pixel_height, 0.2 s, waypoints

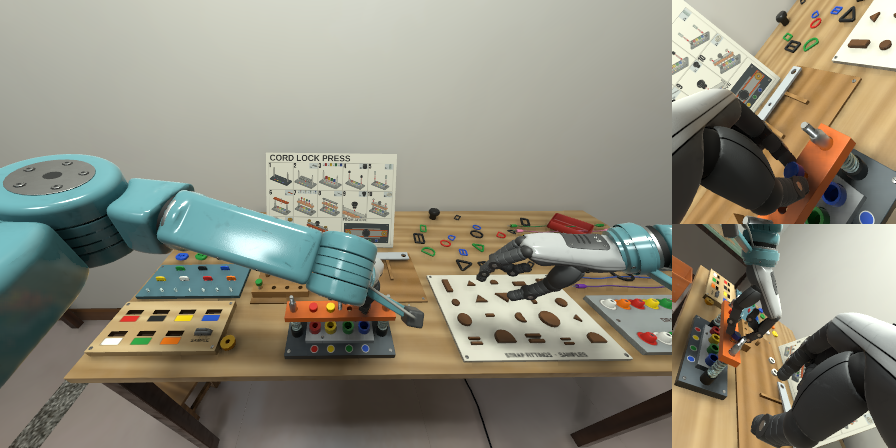R 270 295 242, -35 93 14, -85 -38 37, 26, tips 15 19 124, 15 75 125, 6 44 74. L 61 378 268, 2 100 0, -33 1 -94, 5, tips 15 -32 124, 16 -60 125, 7 -45 63. Base. Head 0 35. Camera 497, 0 58 81, 100 0 0

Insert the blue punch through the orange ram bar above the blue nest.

Rt500499500i500500500m500500499 L366302115500500500495t501492498i502508497m500500500 B500500500 E500501
